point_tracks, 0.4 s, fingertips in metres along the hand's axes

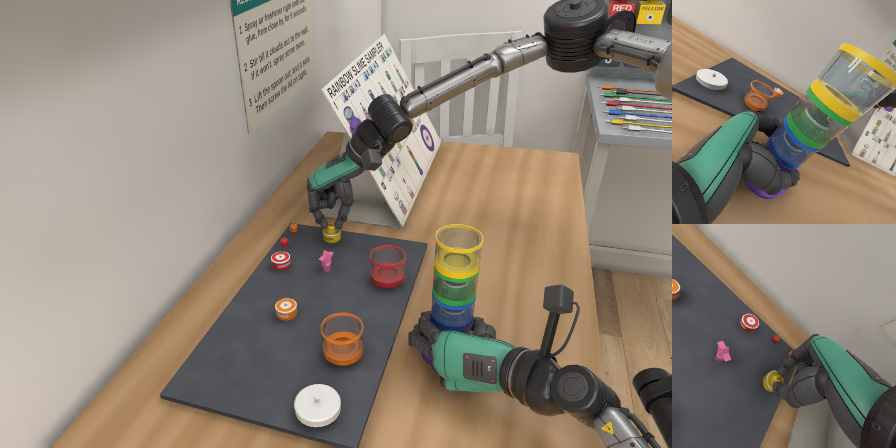R -9 -4 975, 4 85 53, -99 -5 16, 2, tips 15 34 124, 16 59 126, 7 43 68, -10 40 60, -21 40 55. L 155 137 749, -1 -19 98, 100 -6 -1, 39, tips 15 -16 124, 24 -68 125, 6 -73 125, -10 -44 55, -22 -42 51. Base. Camera 558, -4 -85 -53
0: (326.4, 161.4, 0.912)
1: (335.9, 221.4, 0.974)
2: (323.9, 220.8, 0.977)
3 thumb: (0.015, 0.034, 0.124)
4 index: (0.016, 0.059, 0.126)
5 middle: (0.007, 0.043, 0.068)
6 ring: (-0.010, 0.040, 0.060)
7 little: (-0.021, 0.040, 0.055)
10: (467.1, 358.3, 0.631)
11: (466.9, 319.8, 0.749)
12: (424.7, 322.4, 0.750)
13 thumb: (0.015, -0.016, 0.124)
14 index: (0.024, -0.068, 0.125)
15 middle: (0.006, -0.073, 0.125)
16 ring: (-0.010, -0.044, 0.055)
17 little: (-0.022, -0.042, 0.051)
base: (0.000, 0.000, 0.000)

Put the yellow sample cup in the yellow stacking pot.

0: (324.3, 125.3, 0.877)
1: (333.6, 189.9, 0.939)
2: (322.4, 189.4, 0.942)
3 thumb: (0.015, 0.039, 0.123)
4 index: (0.017, 0.053, 0.124)
5 middle: (0.007, 0.044, 0.066)
6 ring: (-0.011, 0.042, 0.059)
7 little: (-0.021, 0.041, 0.053)
10: (466.8, 358.7, 0.632)
11: (461.6, 320.1, 0.749)
12: (429.8, 322.1, 0.750)
13 thumb: (0.016, -0.051, 0.114)
14 index: (0.022, -0.053, 0.120)
15 middle: (0.005, -0.056, 0.119)
base: (0.000, 0.000, 0.001)
